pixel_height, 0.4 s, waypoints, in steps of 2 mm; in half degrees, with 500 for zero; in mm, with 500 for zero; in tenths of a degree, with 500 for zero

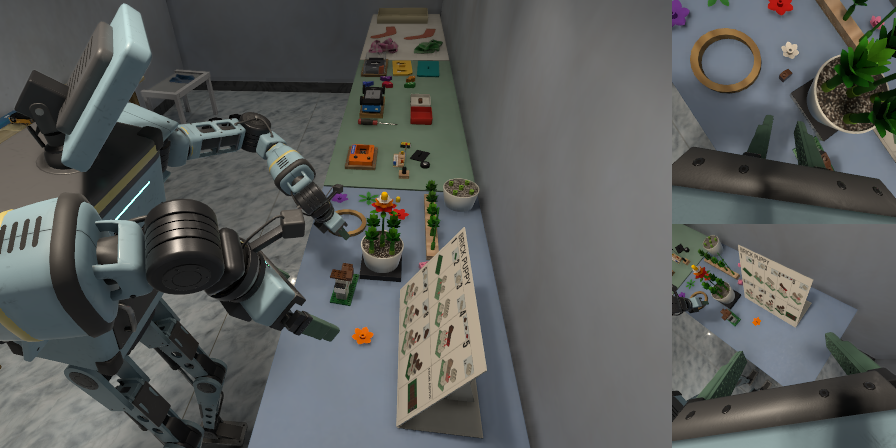R -60 437 372, 46 82 35, 60 0 -80, 110. L -11 855 1011, 40 87 29, 59 0 -80, 31. Base. Camera 1753, -2 63 78, 100 3 0

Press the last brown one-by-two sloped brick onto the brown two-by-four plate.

R302302658 L360228426503556493500 B500500500
